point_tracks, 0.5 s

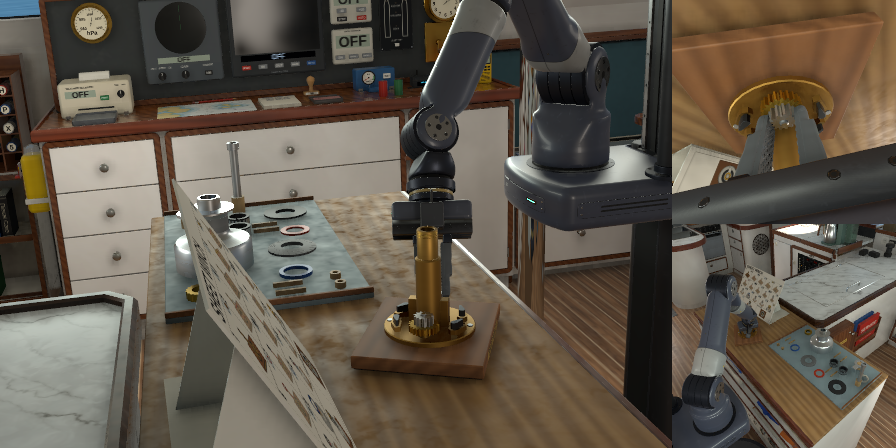R 136 89 1173, 0 98 -21, 100 -2 -10, 22. Base. Camera 1368, -6 -95 -30
0: (430.3, 203.3, 1.199)
1: (417.5, 287.4, 1.175)
2: (447.9, 286.9, 1.171)
base: (0.000, 0.000, 0.000)

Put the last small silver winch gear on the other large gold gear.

0: (430.6, 203.7, 1.200)
1: (413.5, 287.9, 1.177)
2: (452.6, 287.2, 1.172)
